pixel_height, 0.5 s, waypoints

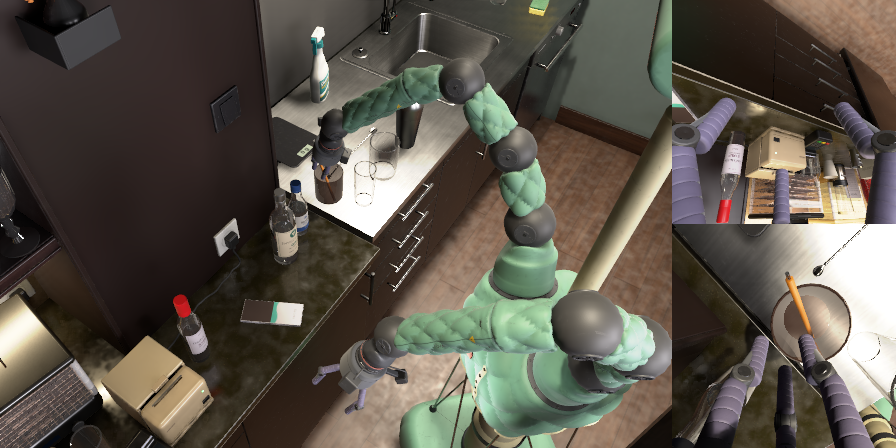R -44 1215 1226, -17 94 29, 73 -8 68, 32. L 1 1187 539, -43 90 0, 39 19 -90, 92. Camera 1367, 0 77 64, 100 0 0

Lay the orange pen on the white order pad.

R318151173488485467507 L337386179
